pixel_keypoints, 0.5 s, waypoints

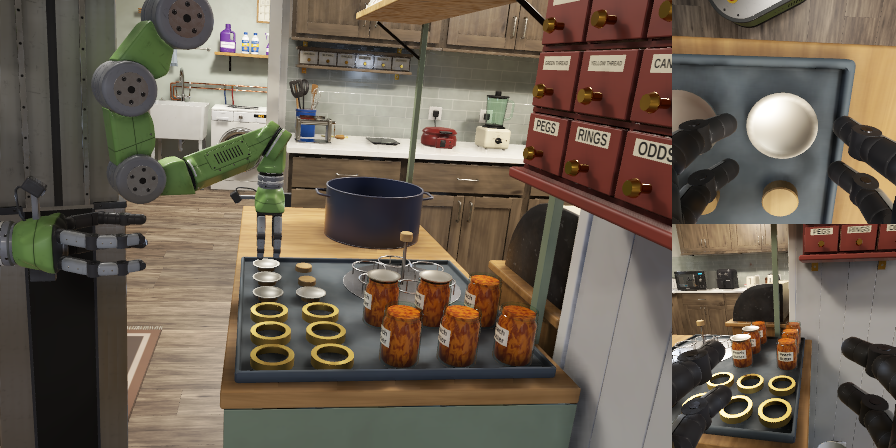R -282 24 792, 96 -1 29, 28 27 -92, 81, tips 18 -49 147, 18 48 147, -18 48 147, -18 -48 147. L -161 56 1340, -7 96 27, -14 -28 95, 66, tips 19 42 147, 18 -41 147, -18 -42 147, -18 42 147. Base. Camera 485, 7 -96 -27

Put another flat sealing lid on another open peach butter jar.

R206527500301510497298540503t500500500i500500500m500500500r500500500 L431482506429545508430565503t500500500i500500500m500499500r500501500 B500500500
